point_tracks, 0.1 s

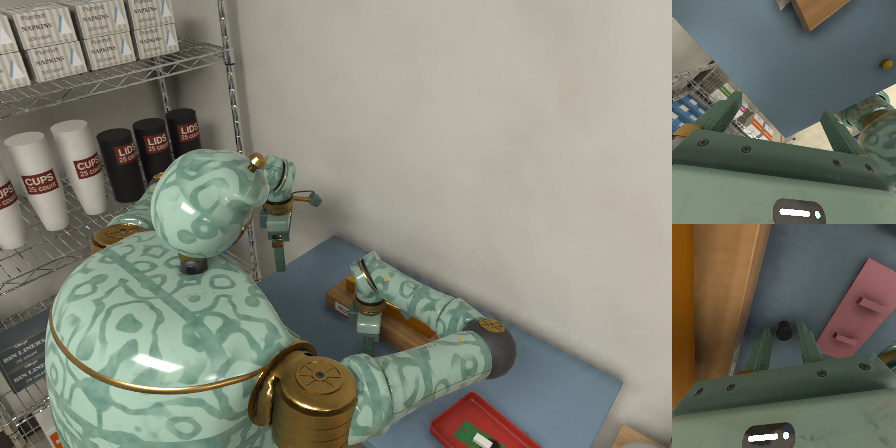R 74 276 1112, 1 84 54, -12 54 -83, 35. L -128 66 1193, 1 83 55, 0 55 -83, 110. Base. Camera 1714, -1 -84 -55
0: (369.0, 305.5, 1.047)
1: (368.5, 336.4, 1.135)
2: (366.8, 354.5, 1.089)
10: (278.2, 208.1, 1.126)
11: (279.6, 266.9, 1.139)
12: (284.3, 234.7, 1.247)
base: (0.000, 0.000, 0.000)

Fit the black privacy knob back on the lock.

0: (369.4, 307.5, 1.050)
1: (368.9, 338.1, 1.138)
2: (367.2, 356.3, 1.092)
